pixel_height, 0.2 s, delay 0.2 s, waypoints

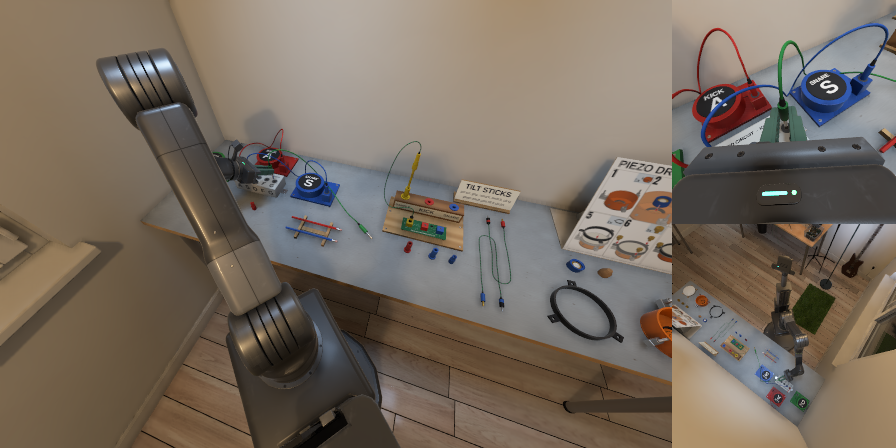R -248 584 707, 63 50 59, 68 0 -73, 12. Base. Head -30 52. Camera 690, 0 79 62, 100 0 0

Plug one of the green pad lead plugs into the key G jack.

R269171100500500500488 B500500500 E502500
